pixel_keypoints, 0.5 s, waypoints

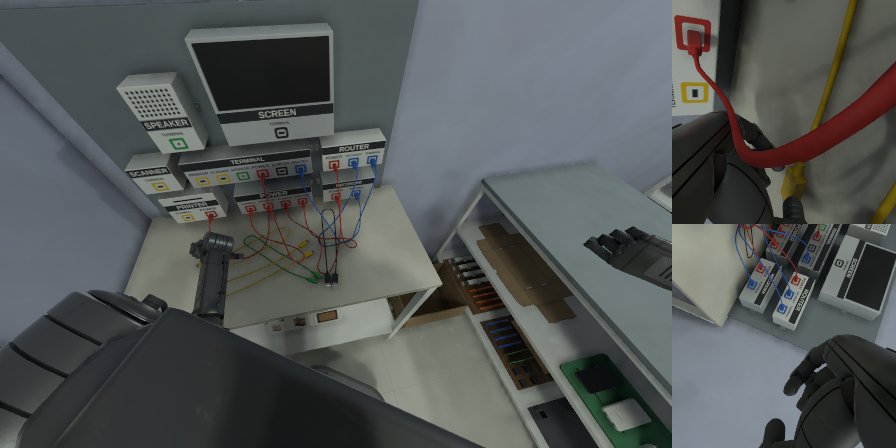R 494 35 404, 39 -39 83, -90 -34 27, 13, tips 15 22 90, 15 57 91, 6 36 62, -8 34 55, -18 33 50. L -450 131 756, -51 75 41, 45 65 -62, 14, tips 14 -20 90, 15 -58 92, 6 -36 61, -8 -33 52, -18 -34 47. Base. Head 21 52. Camera 1533, 0 -61 -79

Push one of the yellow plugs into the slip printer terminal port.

R826588500784533498758522502t500500500m500500500r500500500l500500500 L377516482366561481364546487t500500500i500500500m500500502r500499503l501501502 B500500500
